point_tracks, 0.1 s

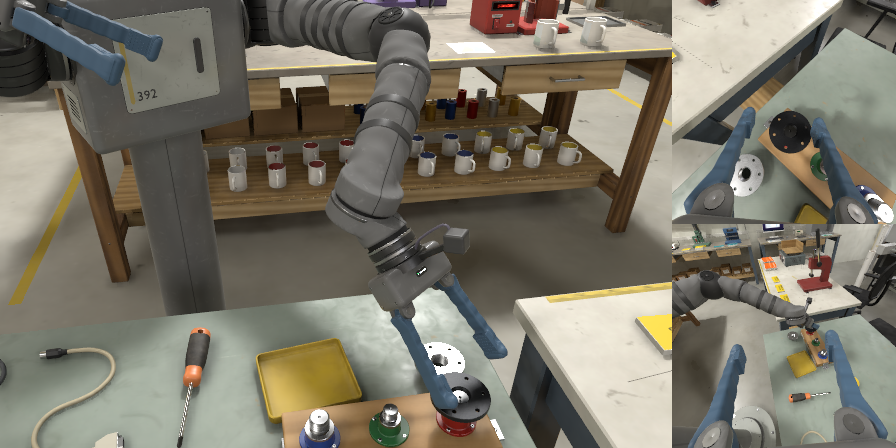R -239 -198 647, 89 40 20, -1 45 -89, 124. L 166 183 682, 52 85 0, -72 44 -53, 88. Camera 1460, 0 -84 -54
0: (30.3, 6.9, 0.623)
1: (151.0, 45.6, 0.711)
2: (109.6, 67.6, 0.583)
10: (417.5, 288.0, 0.682)
11: (441.1, 396.8, 0.653)
12: (492.7, 345.8, 0.711)

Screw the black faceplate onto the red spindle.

0: (30.3, 6.9, 0.624)
1: (150.9, 45.6, 0.711)
2: (109.6, 67.5, 0.583)
10: (411.6, 300.4, 0.673)
11: (444.7, 409.2, 0.643)
12: (483.8, 353.7, 0.715)
